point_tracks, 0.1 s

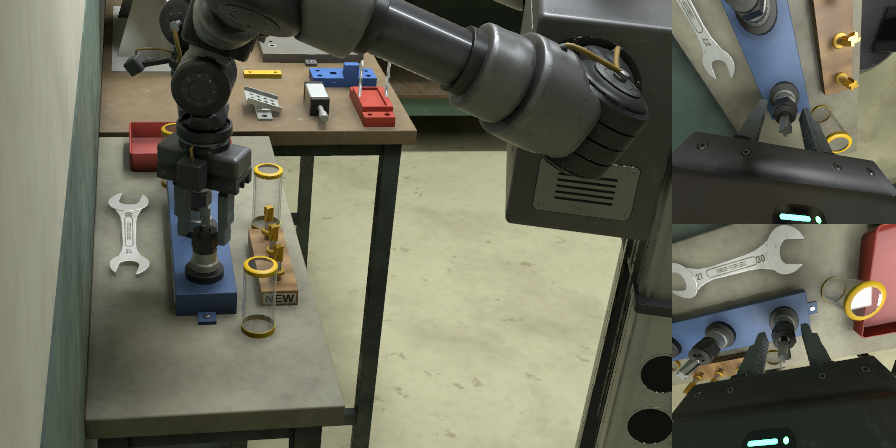R -214 -107 1592, -7 87 48, -17 -49 86, 46. L -172 8 1387, -6 88 48, 94 21 -27, 46. Base. Camera 786, 7 -87 -48
0: (192.3, 76.3, 1.534)
1: (193.5, 161.4, 1.564)
2: (190.8, 142.4, 1.621)
10: (203.4, 144.7, 1.330)
11: (226.2, 234.3, 1.378)
12: (180.3, 223.3, 1.396)
base: (0.000, 0.000, 0.000)

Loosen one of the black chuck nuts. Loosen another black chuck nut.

0: (194.0, 80.0, 1.538)
1: (194.6, 165.0, 1.567)
2: (191.9, 146.1, 1.624)
10: (205.2, 150.3, 1.332)
11: (227.4, 239.5, 1.381)
12: (181.5, 228.2, 1.399)
